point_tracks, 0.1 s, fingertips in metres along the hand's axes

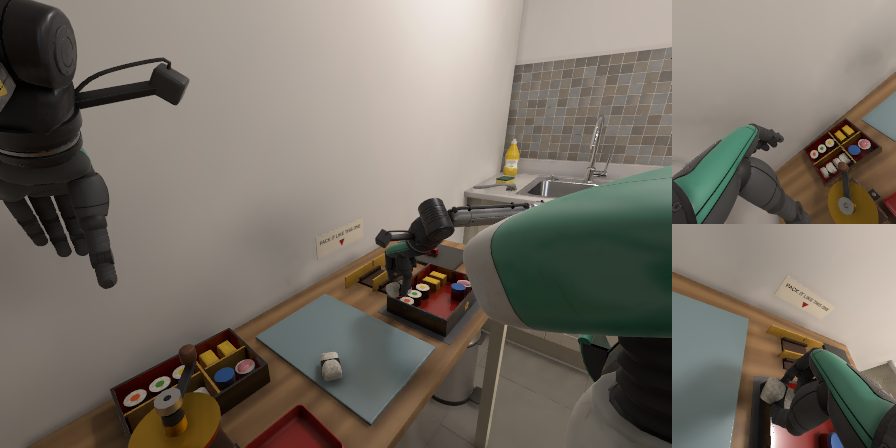R 147 146 744, 6 94 34, -35 -30 89, 18, tips 15 24 124, 15 69 125, 6 44 69, -10 41 61, -22 40 55. L -260 37 345, 4 94 35, 66 23 -71, 96, tips 15 12 123, 21 -106 124, 4 -106 125, -13 -107 122, -28 -104 102. Camera 488, -5 -94 -34
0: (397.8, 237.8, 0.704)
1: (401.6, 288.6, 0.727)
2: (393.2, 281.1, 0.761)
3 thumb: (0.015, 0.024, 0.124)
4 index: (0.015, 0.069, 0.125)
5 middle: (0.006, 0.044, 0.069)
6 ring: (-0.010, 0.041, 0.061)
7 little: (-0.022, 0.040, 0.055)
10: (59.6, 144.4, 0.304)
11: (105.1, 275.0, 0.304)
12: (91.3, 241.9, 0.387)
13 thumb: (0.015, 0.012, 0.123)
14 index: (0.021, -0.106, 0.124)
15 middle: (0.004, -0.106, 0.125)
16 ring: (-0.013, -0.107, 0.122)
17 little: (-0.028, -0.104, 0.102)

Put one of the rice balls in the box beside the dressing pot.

0: (414.4, 235.4, 0.711)
1: (416.4, 284.0, 0.742)
2: (409.6, 280.0, 0.761)
3 thumb: (0.015, 0.027, 0.123)
4 index: (0.015, 0.066, 0.124)
7 little: (-0.021, 0.040, 0.055)
10: (59.8, 144.2, 0.304)
11: (105.1, 274.9, 0.304)
12: (91.3, 241.7, 0.386)
